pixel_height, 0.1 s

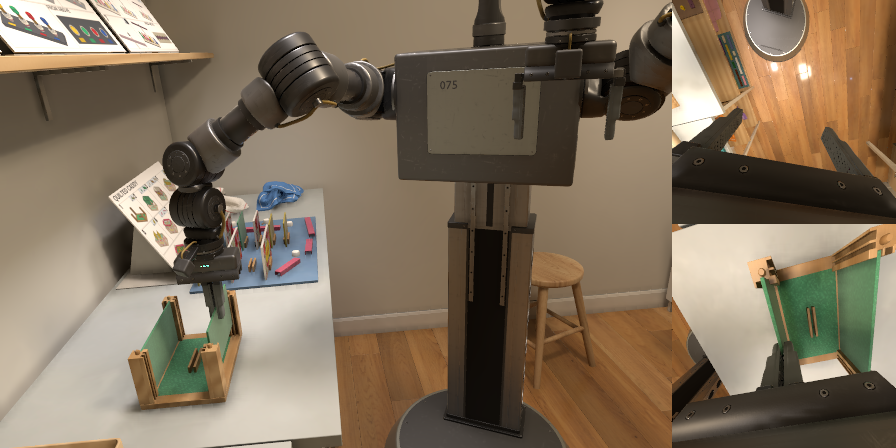R -260 449 796, 0 100 0, -100 0 -5, 3. L 323 137 707, 0 100 0, 91 0 -41, 110. Base. Camera 576, -3 34 94, 100 8 0

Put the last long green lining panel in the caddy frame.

R218320105500500500497 L562129439 B500500500
